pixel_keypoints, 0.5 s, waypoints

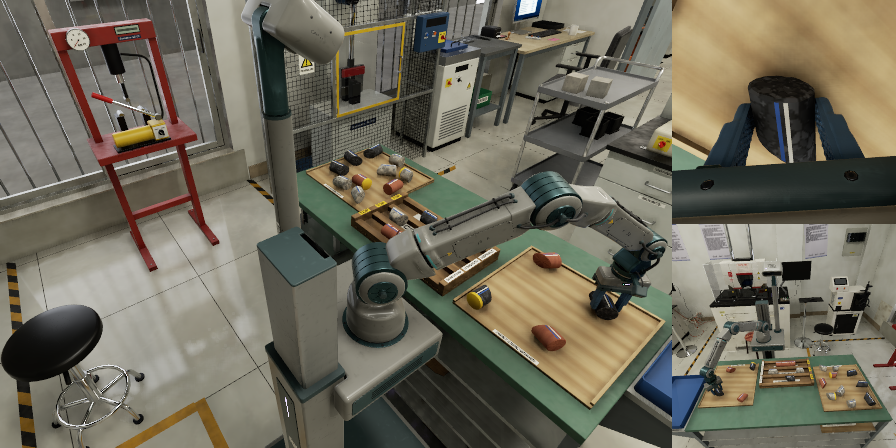R 744 224 1080, 2 79 61, -98 -10 16, 49. Base. Camera 886, -1 -80 -60

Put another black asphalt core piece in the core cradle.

R772531491766585487743576497
